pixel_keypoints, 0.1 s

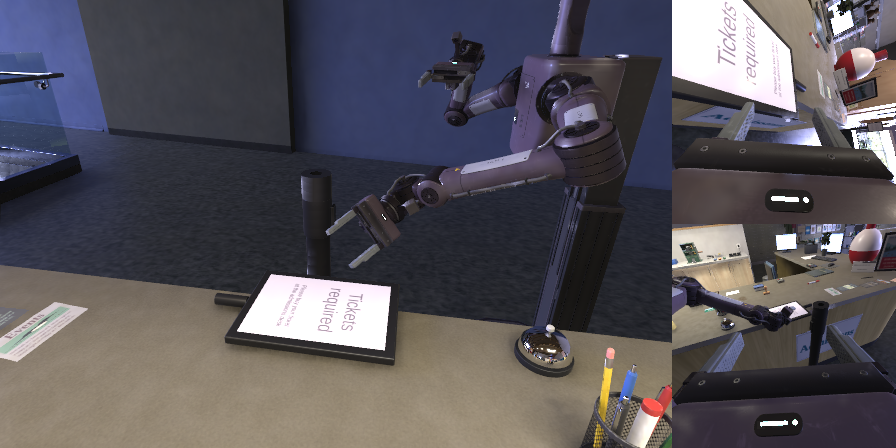R 296 -391 1133, -50 57 -65, -85 -22 47, 110. L 16 49 869, -75 57 -33, -57 -82 -11, 77. Camera 1363, -1 -91 -42

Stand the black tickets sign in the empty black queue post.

R618269500627292500582288500 L543490528494503514514559525
